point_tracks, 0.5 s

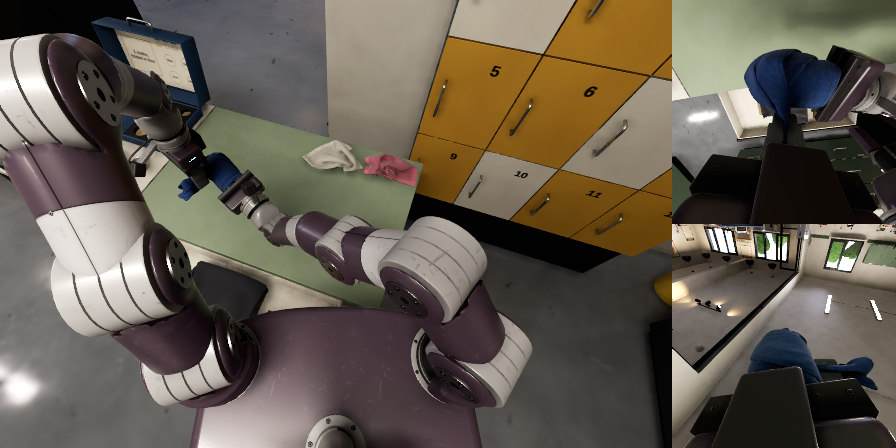R -291 -140 720, -72 -69 7, -69 71 -15, 9. L -308 -99 680, 0 48 88, 75 58 -31, 8. Base. Head 0 60. Camera 1070, 0 -50 -87
0: (248.4, 198.7, 0.712)
1: (217.6, 160.3, 0.722)
2: (208.6, 168.5, 0.718)
10: (173.5, 140.9, 0.574)
11: (202.2, 182.3, 0.675)
12: (194.6, 175.6, 0.684)
base: (0.000, 0.000, 0.000)
head: (-0.002, 1.048)

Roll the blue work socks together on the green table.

0: (246.9, 199.2, 0.718)
1: (214.9, 160.3, 0.719)
2: (208.3, 165.9, 0.716)
10: (177.0, 146.7, 0.577)
11: (205.0, 187.3, 0.678)
12: (198.3, 181.4, 0.686)
